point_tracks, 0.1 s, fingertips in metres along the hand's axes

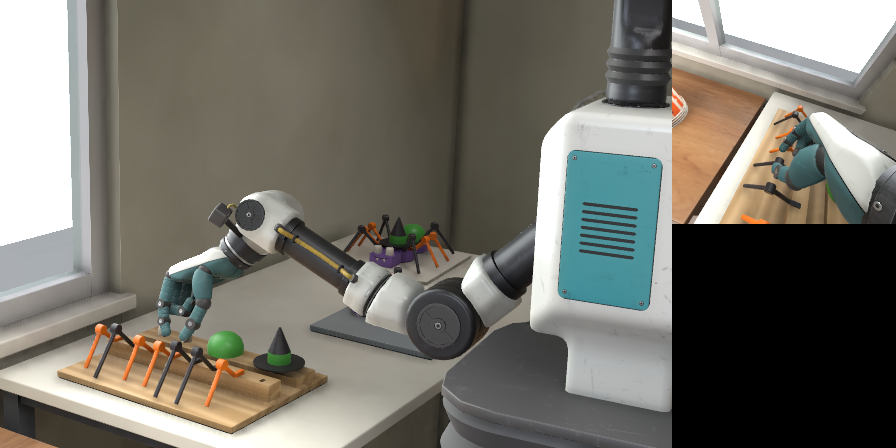R -234 156 1643, -26 96 -13, -84 -16 52, 9, tips 15 30 124, 16 64 125, 7 43 74, -10 40 66, -21 39 60. Base. Camera 663, 3 -97 -24
0: (197.9, 250.5, 1.658)
1: (182.8, 331.1, 1.636)
2: (167.9, 327.0, 1.651)
3 thumb: (0.015, 0.030, 0.124)
4 index: (0.016, 0.064, 0.125)
5 middle: (0.007, 0.043, 0.074)
6 ring: (-0.010, 0.040, 0.066)
7 little: (-0.021, 0.039, 0.060)
base: (0.000, 0.000, 0.000)

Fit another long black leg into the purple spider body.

0: (198.2, 258.2, 1.661)
1: (183.1, 338.8, 1.639)
2: (168.2, 334.6, 1.654)
3 thumb: (0.015, 0.030, 0.125)
4 index: (0.015, 0.064, 0.126)
5 middle: (0.007, 0.043, 0.073)
7 little: (-0.021, 0.039, 0.059)
